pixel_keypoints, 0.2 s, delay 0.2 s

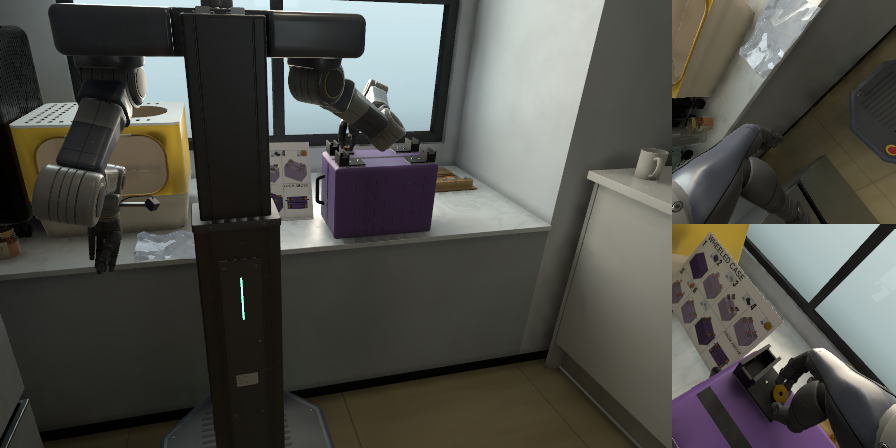R 42 -284 1677, -5 92 40, -56 -36 75, 23, tips 15 27 124, 24 65 125, 6 65 125, -10 41 66, -21 39 60. L -565 108 1128, -16 98 -10, 30 -5 -95, 96, tips 15 12 123, 21 -106 124, 4 -106 125, -13 -107 122, -28 -104 102. Base. Camera 1392, 3 -91 -41

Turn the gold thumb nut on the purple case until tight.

R513334499511384503510381497t502521494i498490497m499491496r500500497l501500497 L280493500 B500500500
